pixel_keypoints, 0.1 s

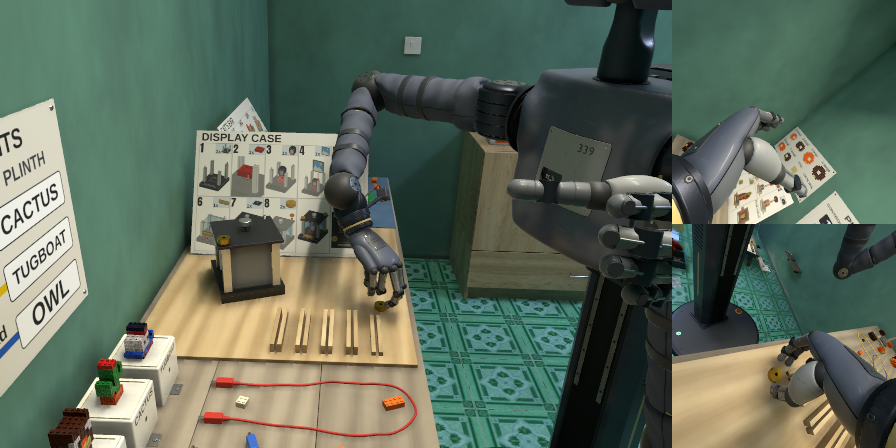R 90 142 1094, -3 92 40, 68 31 -66, 37, tips 15 21 125, 24 73 125, 6 72 125, -10 40 66, -22 39 59. L 152 -14 360, -98 -11 -18, -16 -19 97, 96, tips 15 12 123, 21 -106 124, 4 -106 125, -13 -107 122, -28 -104 102. Base. Camera 608, 3 -92 -40

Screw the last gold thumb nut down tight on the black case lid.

R548534506537607502553620510t500506500i500489500m500490500r500500500l500500500 L871495500 B500500500
